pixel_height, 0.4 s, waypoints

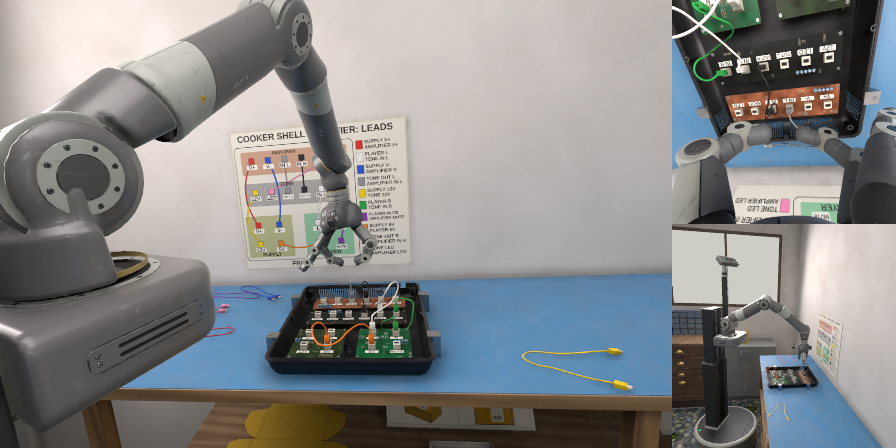R 12 300 958, 9 100 -1, -95 9 31, 29, tips 0 -27 158, 30 121 160, 0 25 160, -30 124 157. Base. Camera 437, -2 19 98, 100 8 0

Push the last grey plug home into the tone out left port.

R352253160500556502500t500500501i500502498m500500500r500501500 B500500500
